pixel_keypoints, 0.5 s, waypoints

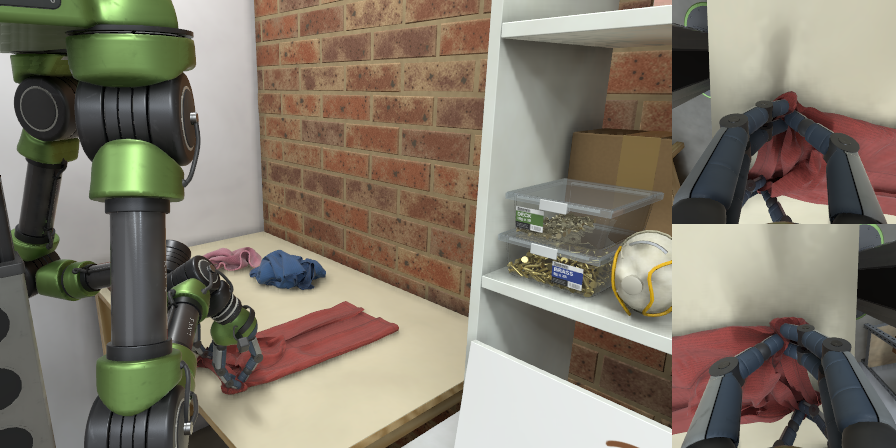R -196 309 997, 0 96 27, -87 14 -47, 0, tips 0 -9 143, 12 4 145, -12 3 146. L -283 280 1104, 1 96 27, 66 -21 73, 0, tips 0 9 144, 12 -2 146, -12 -1 146. Base. Camera 587, 0 -96 -27

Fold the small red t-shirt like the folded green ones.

R419589510426669510418673510t500526483i500478487m500477486 L388560509395633509387637509t500472483i500523486m500522487 B500500500
